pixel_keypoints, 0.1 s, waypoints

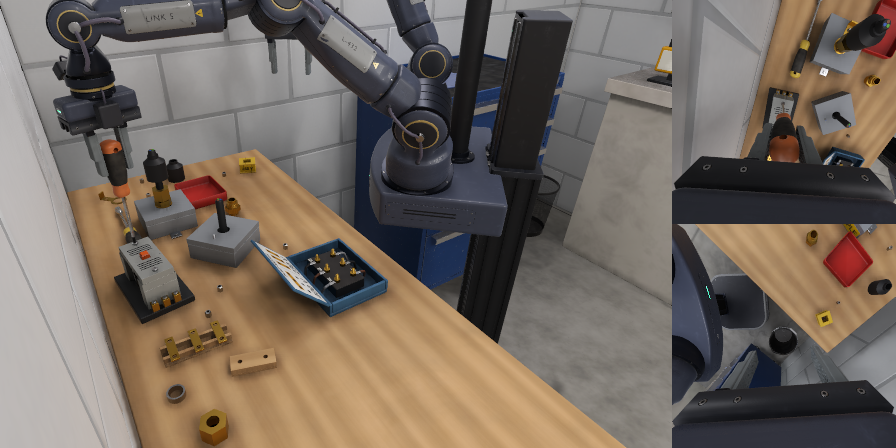R -113 -391 1149, 0 85 53, -99 -8 13, 76. L -377 -101 777, 0 85 53, 69 -39 61, 33. Base. Camera 1425, 0 -85 -53

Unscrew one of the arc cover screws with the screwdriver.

R452190500473268500436266500 L260307502285409489274414515 B500500499
